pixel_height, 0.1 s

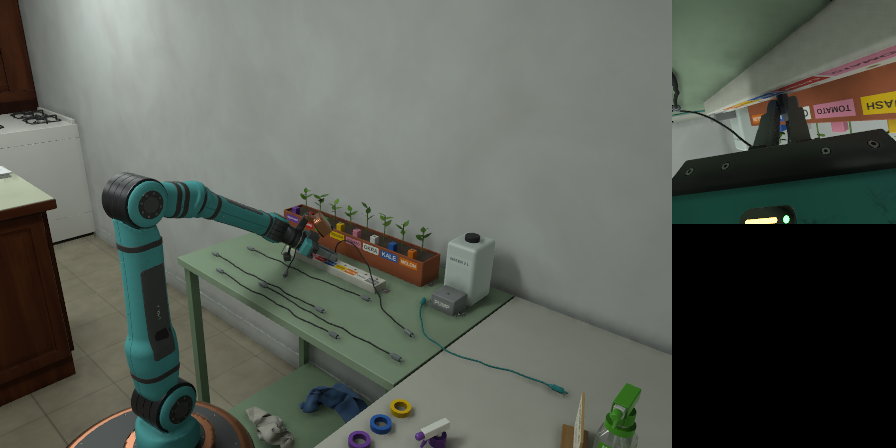R 0 767 1620, 87 49 9, -10 0 99, 12. Base. Camera 816, 0 37 93, 100 -1 0

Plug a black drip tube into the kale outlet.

R332255049500500500512
